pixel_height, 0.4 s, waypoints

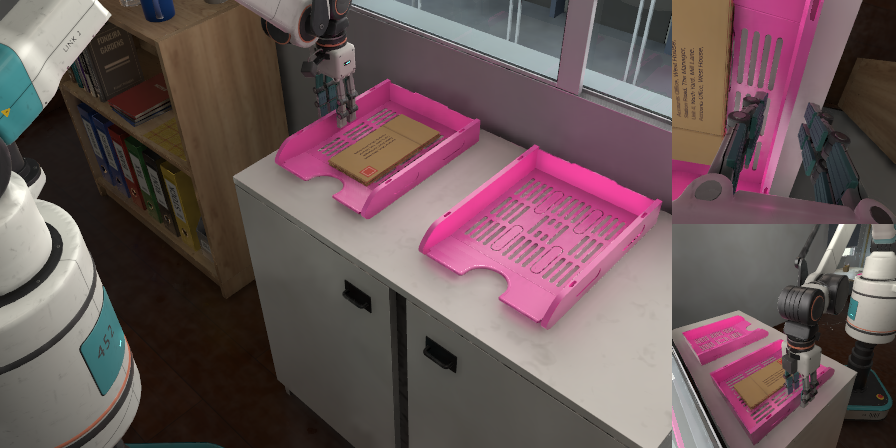R -63 837 1305, -1 100 0, -69 -1 72, 46. Camera 894, -5 66 75, 100 8 0

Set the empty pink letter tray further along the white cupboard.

R345092114
